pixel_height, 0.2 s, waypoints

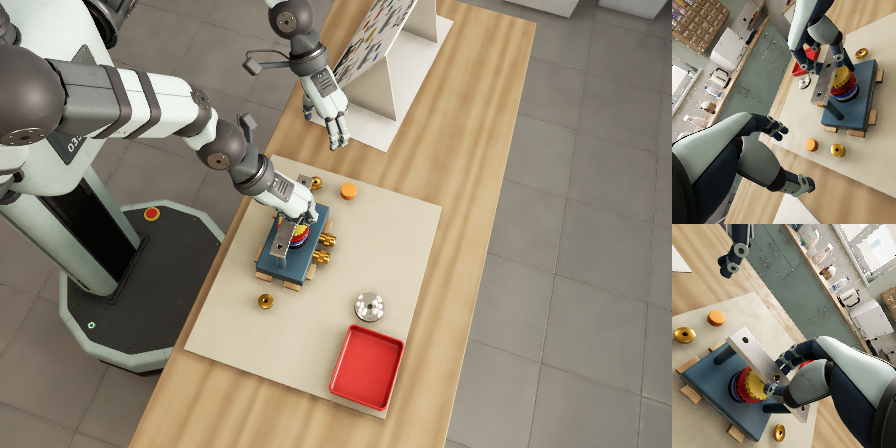R -31 804 402, 0 100 0, 96 0 -29, 21, tips 13 22 104, 20 56 105, 5 56 105, -9 37 47. L 17 779 557, 0 100 -1, -65 1 76, 65, tips 12 0 105, 20 -78 105, 5 -78 106, -9 -34 55. Base. Camera 936, 5 90 43, 100 -5 0

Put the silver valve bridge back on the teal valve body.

R291213130500501500485t501518494i499490497m500492497r500500500 L321128157500500500501t500500500i500500500m500500500r500500500 B500500500
